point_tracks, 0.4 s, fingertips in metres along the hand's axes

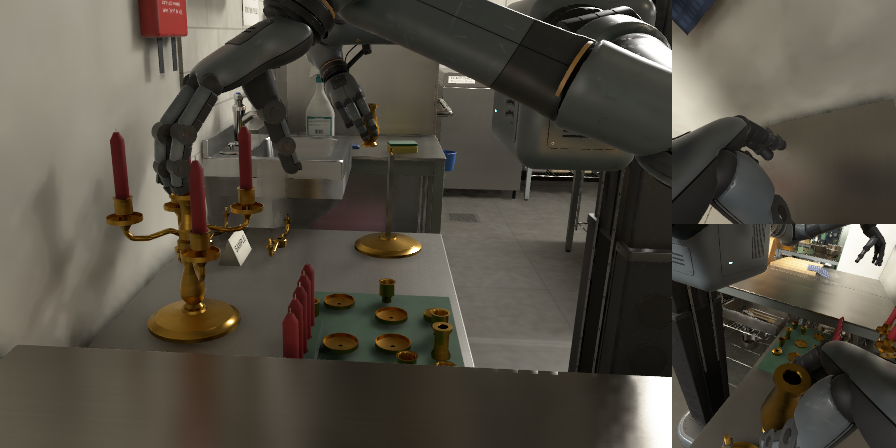R 71 -206 1334, 44 86 27, -2 30 -95, 36, tips 18 19 124, 26 72 125, 6 71 125, -14 43 56. L -95 -53 566, -1 95 30, 86 -15 49, 96, tips 17 13 122, 29 -106 123, 6 -107 125, -18 -107 121. Base. Camera 1280, 1 -95 -30
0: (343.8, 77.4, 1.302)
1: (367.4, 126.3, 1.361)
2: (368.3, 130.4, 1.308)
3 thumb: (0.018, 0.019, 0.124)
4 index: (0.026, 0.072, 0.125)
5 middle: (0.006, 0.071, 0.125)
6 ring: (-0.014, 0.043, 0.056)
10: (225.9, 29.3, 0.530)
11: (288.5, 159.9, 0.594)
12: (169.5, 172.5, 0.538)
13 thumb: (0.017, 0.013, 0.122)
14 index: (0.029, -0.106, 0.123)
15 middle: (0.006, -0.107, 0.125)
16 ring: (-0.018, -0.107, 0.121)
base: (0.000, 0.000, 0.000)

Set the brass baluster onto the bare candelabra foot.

0: (356.2, 72.8, 1.303)
1: (377.6, 121.5, 1.363)
2: (382.1, 124.2, 1.325)
3 thumb: (0.020, 0.045, 0.117)
4 index: (0.025, 0.057, 0.121)
5 middle: (0.006, 0.057, 0.120)
6 ring: (-0.013, 0.043, 0.056)
10: (226.1, 29.6, 0.530)
11: (288.6, 160.1, 0.594)
12: (169.6, 172.8, 0.538)
